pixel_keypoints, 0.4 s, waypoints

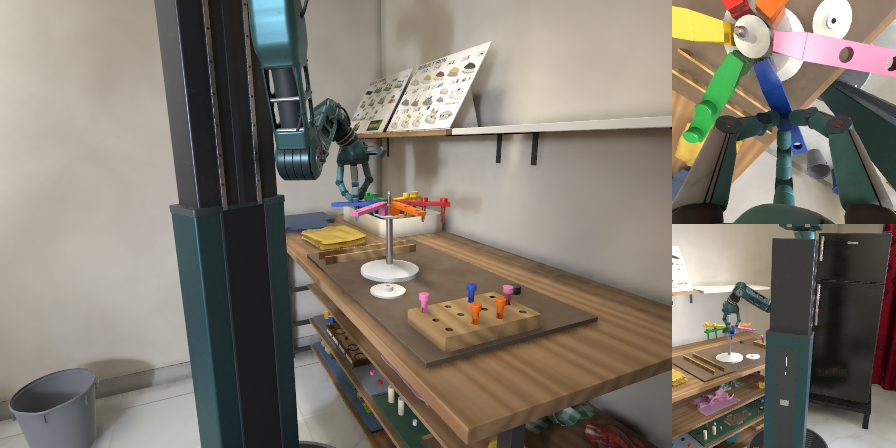R 56 -79 1105, 8 97 21, -87 17 -47, 14, tips 0 -14 151, 14 8 151, -14 8 151. Base. Camera 401, -3 -98 -21

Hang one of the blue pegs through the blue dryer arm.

R515399502521462498515464504t500518490i477487485m522487485 B500500500
